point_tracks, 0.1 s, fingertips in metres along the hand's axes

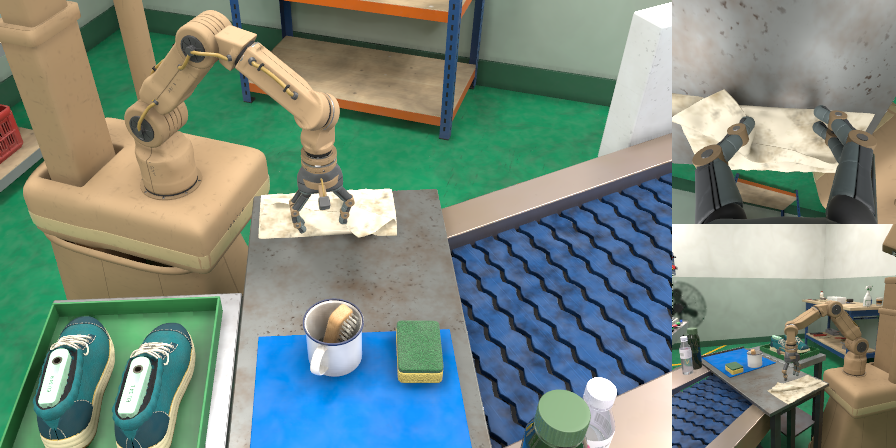R -25 -6 1276, 3 76 65, -99 12 -10, 60, tips 0 -38 122, 10 36 123, -10 37 123. Camera 1586, -3 -76 -65
0: (318.3, 165.3, 1.198)
1: (343.2, 217.0, 1.281)
2: (299.0, 222.4, 1.272)
3 thumb: (0.000, -0.038, 0.122)
4 index: (0.010, 0.036, 0.123)
5 middle: (-0.010, 0.037, 0.123)

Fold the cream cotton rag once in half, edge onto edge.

0: (318.6, 173.8, 1.210)
1: (343.7, 224.5, 1.292)
2: (299.8, 230.2, 1.284)
3 thumb: (0.000, -0.037, 0.122)
4 index: (0.010, 0.037, 0.123)
